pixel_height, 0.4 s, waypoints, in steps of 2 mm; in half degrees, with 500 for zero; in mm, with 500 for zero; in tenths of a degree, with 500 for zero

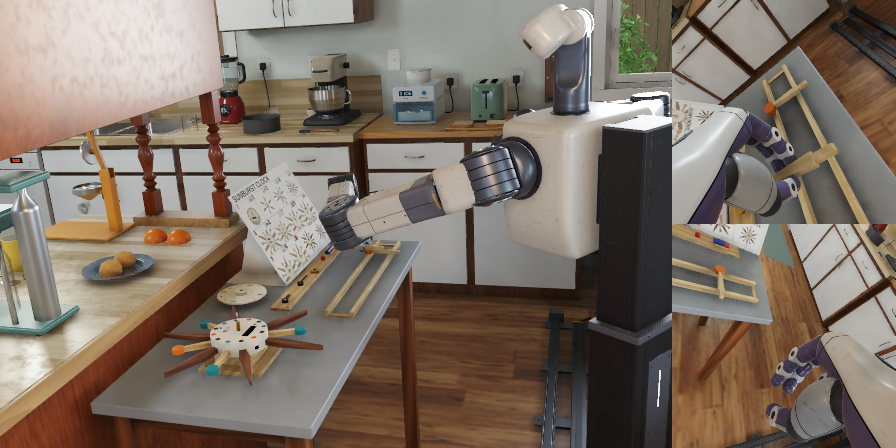R 403 577 2018, 0 100 0, -61 0 80, 17, tips 15 31 124, 24 63 126, 6 64 125, -10 40 66, -21 39 60. L 23 685 1949, 0 100 1, -27 0 -96, 6, tips 15 -35 124, 23 -56 125, 6 -56 124, -10 -40 60, -21 -39 54. Base. Camera 1593, -2 30 95, 100 8 0

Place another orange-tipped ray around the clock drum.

R493191508500500500501t500500500m500500500r500500500l500500500 L348243473500449500494t502484494i498510496m500507497r500499497l500499498 B500500500
